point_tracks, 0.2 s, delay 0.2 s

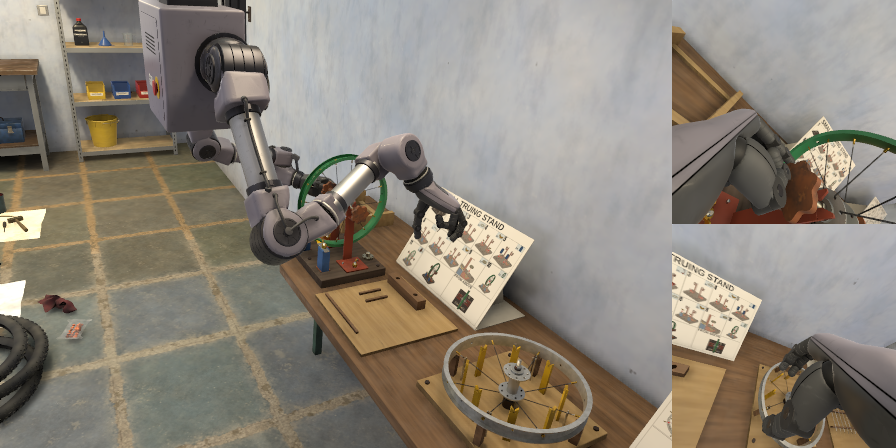R 229 22 1181, -6 90 43, 99 1 10, 64, tips 14 7 124, 24 86 125, 5 87 126, -11 40 66, -27 38 60. L -1 -115 1791, 61 41 -68, -74 -1 -67, 0, tips 21 -44 80, 21 -53 126, 5 -43 74, -11 -40 66, -27 -37 60. Base. Camera 871, 6 -90 -42
0: (442.0, 183.8, 1.130)
1: (416.4, 232.3, 1.177)
2: (452.2, 232.8, 1.186)
3: (0.014, 0.007, 0.124)
4: (0.024, 0.086, 0.125)
5: (0.005, 0.087, 0.126)
6: (-0.011, 0.040, 0.066)
7: (-0.027, 0.038, 0.060)
10: (314.7, 178.0, 1.873)
11: (332.5, 190.0, 1.784)
12: (336.7, 190.3, 1.798)
13: (0.021, -0.044, 0.080)
14: (0.021, -0.053, 0.126)
15: (0.005, -0.043, 0.074)
16: (-0.011, -0.040, 0.066)
17: (-0.027, -0.037, 0.060)
base: (0.000, 0.000, 0.000)

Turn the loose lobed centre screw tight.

0: (441.4, 184.4, 1.130)
1: (415.7, 232.9, 1.176)
2: (451.7, 233.5, 1.185)
4: (0.024, 0.085, 0.125)
6: (-0.012, 0.040, 0.066)
10: (310.1, 170.0, 1.850)
11: (327.9, 181.8, 1.762)
12: (332.2, 182.2, 1.776)
13: (0.021, -0.045, 0.081)
14: (0.021, -0.051, 0.126)
16: (-0.011, -0.040, 0.067)
